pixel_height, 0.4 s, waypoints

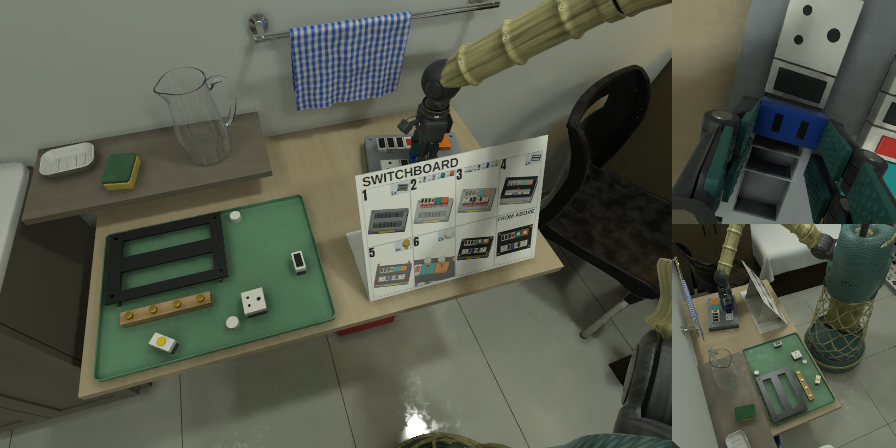R 228 719 710, 0 100 -1, -6 1 100, 46. Base. Camera 800, 0 82 57, 100 0 0

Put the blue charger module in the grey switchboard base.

R420159072500500500488 B500500500
